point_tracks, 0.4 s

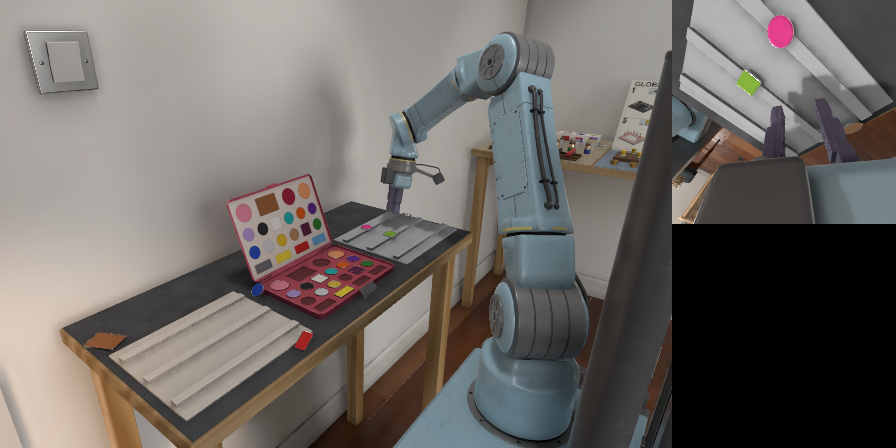R 143 -37 1091, -13 97 20, -21 -23 95, 31. Camera 441, -1 -92 -38
0: (402.0, 157.8, 1.066)
1: (397.8, 209.6, 1.066)
2: (390.8, 205.5, 1.115)

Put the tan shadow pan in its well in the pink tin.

0: (417.8, 151.2, 1.146)
1: (411.8, 198.8, 1.137)
2: (404.5, 196.6, 1.186)
